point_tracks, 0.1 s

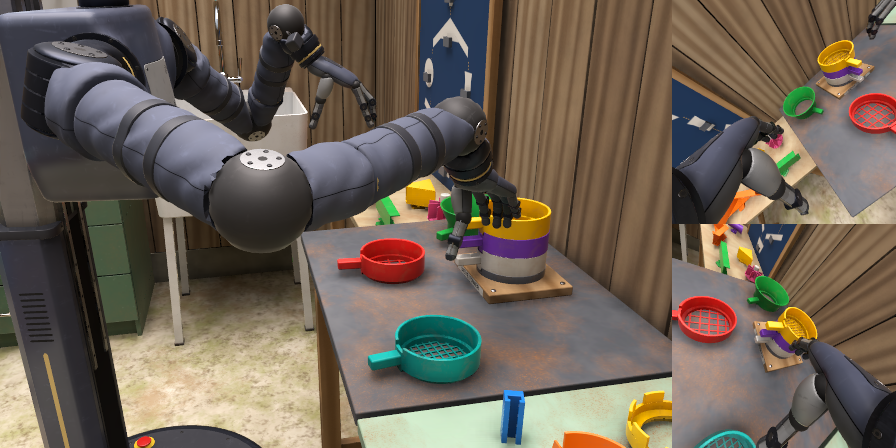R 204 24 916, 3 93 36, 57 -32 76, 96, tips 15 -27 115, 22 120 115, 4 121 116, -13 121 112, -28 117 93. L 12 -208 1252, 3 93 36, -100 4 -2, 96, tips 15 12 123, 21 -106 124, 4 -106 125, -13 -107 122, -28 -104 102. Base. Camera 503, -3 -93 -37
0: (474.6, 161.9, 0.873)
1: (454.6, 253.0, 0.872)
2: (485.3, 226.8, 0.960)
3: (0.015, -0.027, 0.115)
4: (0.022, 0.120, 0.115)
5: (0.004, 0.121, 0.116)
6: (-0.013, 0.121, 0.112)
7: (-0.028, 0.117, 0.093)
10: (339.5, 61.5, 1.209)
11: (312.6, 122.5, 1.251)
12: (369.1, 120.7, 1.253)
13: (0.015, 0.012, 0.123)
14: (0.021, -0.106, 0.124)
15: (0.004, -0.106, 0.125)
16: (-0.013, -0.107, 0.122)
17: (-0.028, -0.104, 0.102)
base: (0.000, 0.000, 0.000)

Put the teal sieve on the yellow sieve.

0: (460.3, 189.8, 0.845)
1: (440.3, 284.1, 0.844)
2: (471.4, 253.9, 0.934)
7: (-0.028, 0.117, 0.092)
10: (339.4, 61.6, 1.208)
11: (312.5, 122.6, 1.251)
12: (369.0, 120.7, 1.253)
base: (0.000, 0.000, -0.001)
